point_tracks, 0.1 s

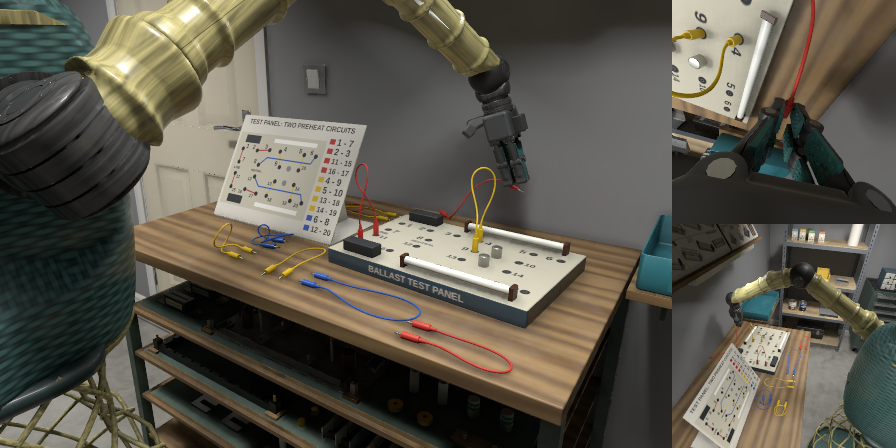R 400 -107 1142, 30 94 15, 53 -29 79, 11. Base. Camera 441, -2 -95 -33
0: (500.6, 123.1, 1.125)
1: (512.1, 176.7, 1.130)
2: (515.6, 173.7, 1.155)
base: (0.000, 0.000, 0.000)

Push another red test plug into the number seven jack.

0: (502.5, 102.3, 1.081)
1: (503.0, 159.3, 1.104)
2: (505.8, 157.6, 1.120)
